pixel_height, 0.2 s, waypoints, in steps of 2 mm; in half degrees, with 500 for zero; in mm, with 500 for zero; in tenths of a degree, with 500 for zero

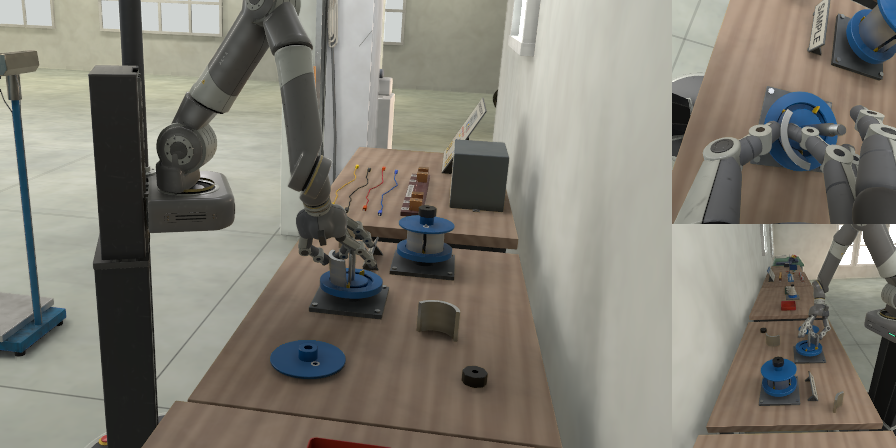R 9 574 1529, 18 84 51, 98 -19 -4, 3, tips 0 -15 175, 30 95 176, 0 11 176, -30 95 176. Base. Camera 1508, 1 31 95, 100 -4 0

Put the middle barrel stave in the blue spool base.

R330257466500500500497t500516493i500501500m500476487r500501500 B500500500
